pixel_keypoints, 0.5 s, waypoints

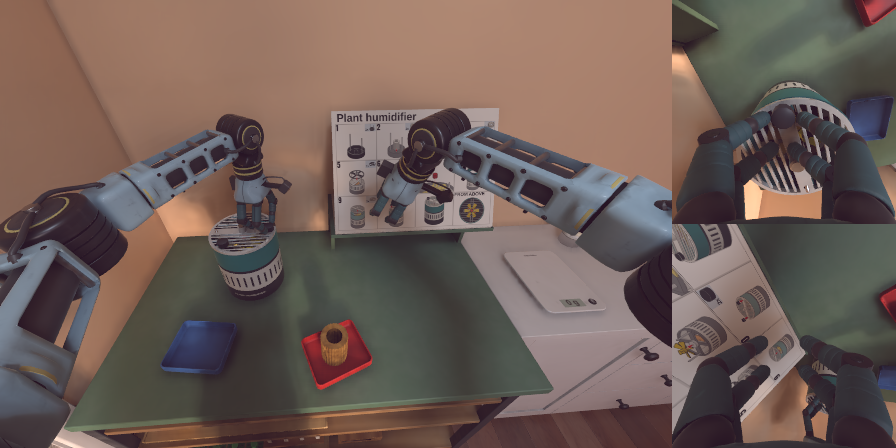R 109 -40 589, -20 41 89, -39 80 -45, 32, tips 19 -24 131, 19 24 131, -19 24 131, -19 -24 131. L -185 -2 652, 0 78 63, -22 61 -76, 26, tips 19 21 131, 19 -22 131, -19 -13 129, -19 12 129. Base. Head 16 39. Camera 1425, 0 -78 -63

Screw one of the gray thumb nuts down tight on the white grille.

R571426500i500500500m500499500r500500500 L415439478432511485419497475t500504500i500497500m500490503r500512503 B500500500
